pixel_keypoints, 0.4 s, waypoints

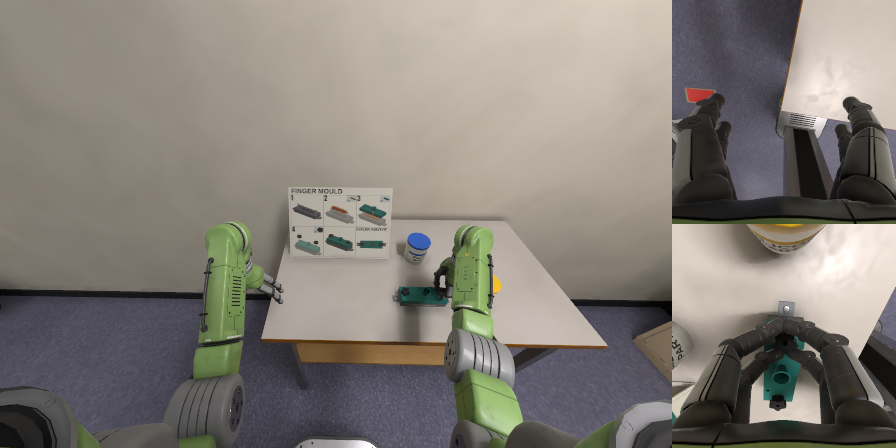R 378 232 783, 0 74 67, 10 66 -74, 0, tips 19 -6 146, 18 5 145, -18 10 145, -18 -8 145. L -244 224 677, 0 75 67, 99 -9 11, 126, tips 18 74 147, 18 -74 147, -18 -74 147, -18 74 147. Base. Camera 757, 0 -74 -67

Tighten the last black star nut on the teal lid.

R618566499607595496605600502t500525485i500468478m500466480r500531480 L408574499443604499394613499 B500500500
